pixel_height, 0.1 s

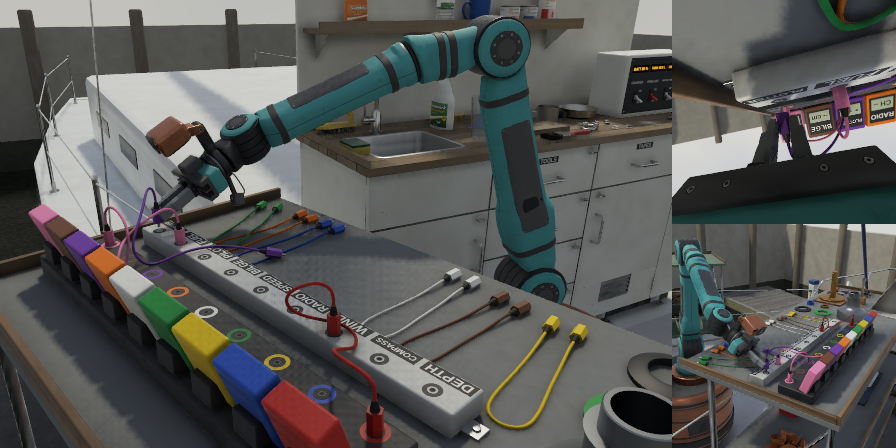R -325 364 977, -64 47 -61, 69 0 -72, 16. Camera 436, 0 37 93, 100 0 0

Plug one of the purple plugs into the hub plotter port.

R162216059499500501484
